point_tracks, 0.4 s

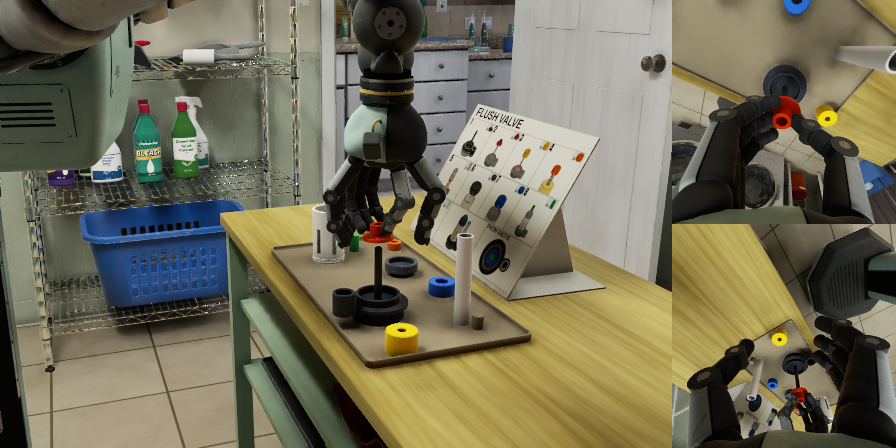R 55 6 885, 0 95 31, -99 -5 14, 70, tips 0 -45 145, 23 43 146, 0 43 146, -23 43 146. L 63 -3 1103, -2 96 29, 68 23 -70, 17, tips 0 16 144, 23 -13 145, 0 -19 147, -23 -13 145. Base. Camera 469, -1 -96 -29
0: (385.0, 125.6, 0.848)
1: (421.5, 230.1, 0.878)
2: (344.2, 226.3, 0.891)
3: (0.000, -0.045, 0.145)
4: (0.023, 0.043, 0.146)
5: (0.000, 0.043, 0.146)
6: (-0.023, 0.043, 0.146)
10: (381.6, 138.8, 1.068)
11: (387.7, 223.9, 1.090)
12: (369.1, 218.2, 1.116)
13: (0.000, 0.016, 0.144)
14: (0.023, -0.013, 0.145)
15: (0.000, -0.019, 0.147)
16: (-0.023, -0.013, 0.145)
base: (0.000, 0.000, 0.000)

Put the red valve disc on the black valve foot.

0: (385.8, 126.1, 0.847)
1: (422.6, 230.8, 0.878)
2: (344.5, 226.9, 0.890)
10: (386.3, 155.7, 1.071)
11: (385.1, 238.5, 1.101)
12: (373.8, 234.2, 1.116)
13: (0.000, 0.012, 0.142)
15: (0.000, -0.010, 0.144)
